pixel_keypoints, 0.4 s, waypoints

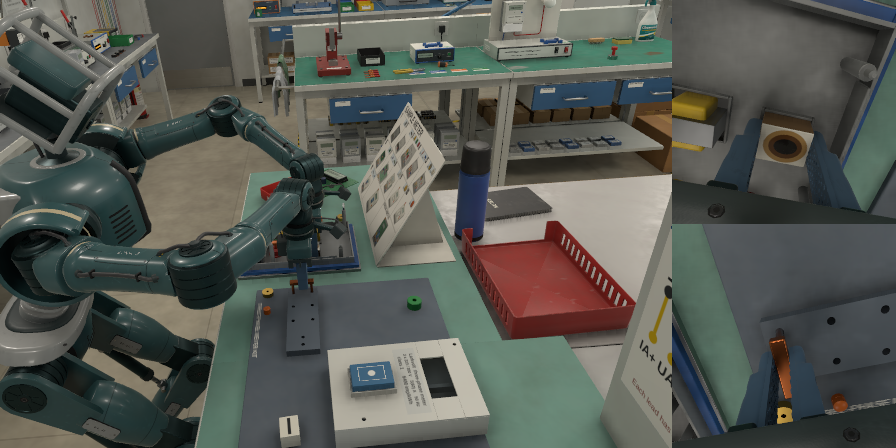R -71 123 1097, 4 86 50, 7 50 -86, 11. L -55 58 1243, 5 86 51, 6 50 -86, 37. Base. Camera 710, -5 -86 -51

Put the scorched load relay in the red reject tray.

R462520505466585500466594509 L473469500477537513476530487 B500500500
